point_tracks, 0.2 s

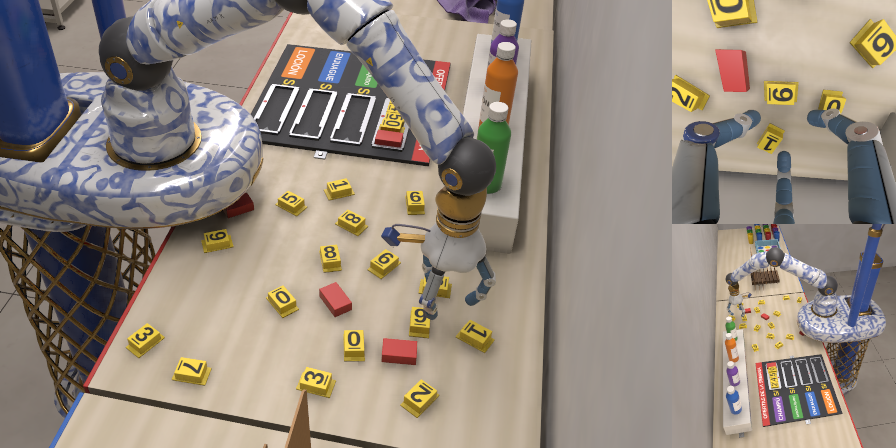R 166 108 1169, -1 73 69, 58 -55 60, 61, tips 0 -39 147, 33 19 147, -33 19 147. Base. Camera 945, 0 -73 -68
0: (453.7, 237.8, 1.086)
1: (430.7, 310.7, 1.145)
2: (457.3, 278.2, 1.193)
3: (0.000, -0.039, 0.147)
4: (0.033, 0.019, 0.147)
5: (-0.033, 0.019, 0.147)
base: (0.000, 0.000, 0.000)

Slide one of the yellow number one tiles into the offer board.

0: (476.8, 255.2, 1.068)
1: (452.0, 328.2, 1.127)
2: (479.9, 295.1, 1.174)
3: (0.000, -0.039, 0.146)
4: (0.034, 0.020, 0.147)
5: (-0.033, 0.020, 0.147)
